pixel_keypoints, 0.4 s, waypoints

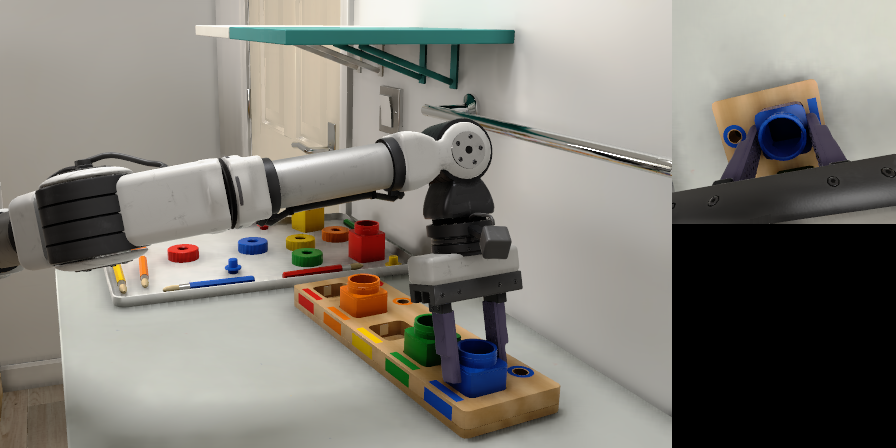R 145 148 801, 11 99 3, -89 11 -44, 49. Base. Camera 402, 1 -97 -26

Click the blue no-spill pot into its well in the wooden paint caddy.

R626568506660729502614745507 B500500500
